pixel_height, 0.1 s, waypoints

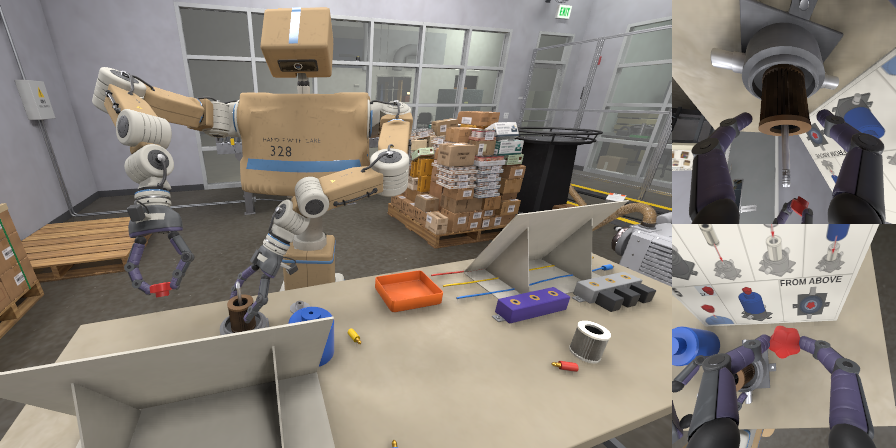R -325 318 483, 18 85 -49, -98 10 -18, 29, tips 0 -22 145, 0 23 145. L -220 440 584, -49 79 -36, 59 0 -81, 76, tips 0 47 146, 0 -46 147. Base. Camera 540, 0 37 93, 100 0 0

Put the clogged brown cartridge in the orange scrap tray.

R161284222500500500486t500536481i500450466 L240304100500500500494t500494500i500505500 B500499500
